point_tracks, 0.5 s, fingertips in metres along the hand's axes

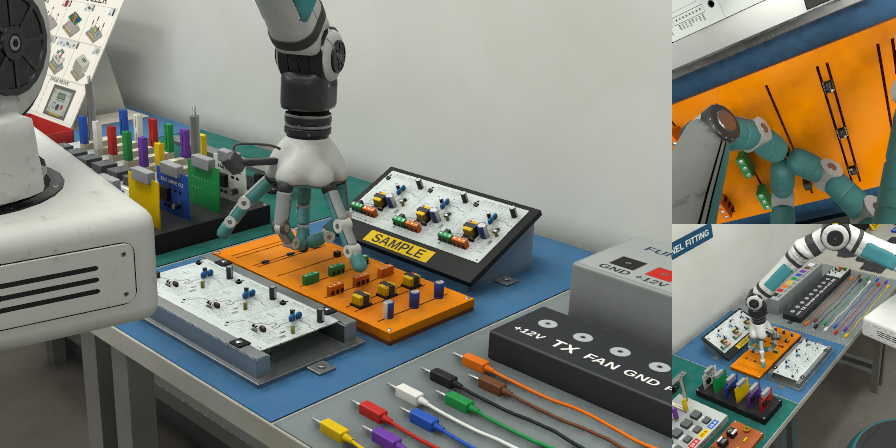R -42 30 1294, -4 96 28, 53 -22 82, 4, tips 0 -10 133, 105 -34 135, 7 8 133, -7 8 133, -105 -34 136. Base. Camera 488, 1 -94 -33
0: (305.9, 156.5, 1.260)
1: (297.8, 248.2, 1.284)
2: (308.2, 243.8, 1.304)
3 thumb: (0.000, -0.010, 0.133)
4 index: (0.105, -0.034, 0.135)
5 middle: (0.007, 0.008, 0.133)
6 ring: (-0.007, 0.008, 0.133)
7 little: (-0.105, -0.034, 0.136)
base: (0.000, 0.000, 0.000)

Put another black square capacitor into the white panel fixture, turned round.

0: (276.2, 157.6, 1.225)
1: (278.3, 252.0, 1.250)
2: (276.7, 247.1, 1.269)
3 thumb: (0.000, -0.009, 0.132)
5 middle: (0.004, 0.006, 0.132)
6 ring: (-0.005, 0.007, 0.132)
7 little: (-0.108, -0.035, 0.133)
